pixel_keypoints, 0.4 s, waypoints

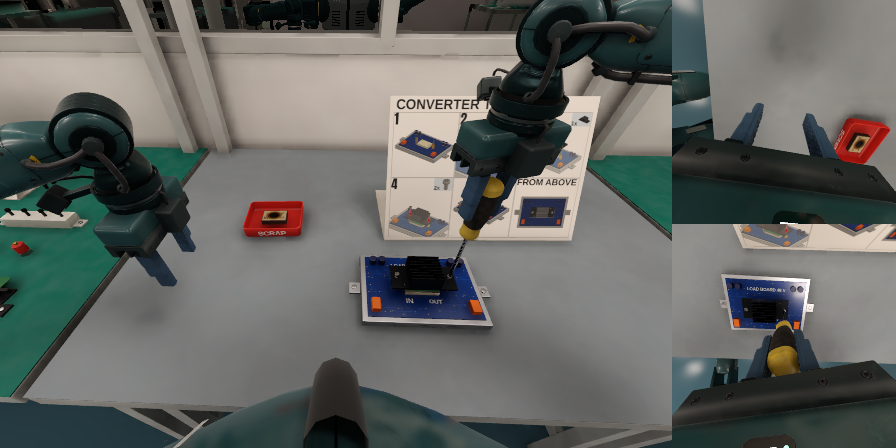R 202 -23 383, 1 74 67, 97 -17 17, 29. L -245 57 421, 0 73 68, 4 -68 73, 56. Base. Head 0 43. Camera 1249, 0 -73 -68

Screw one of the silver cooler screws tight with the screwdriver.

R678357514633475536647484489 L304461501 B500500500
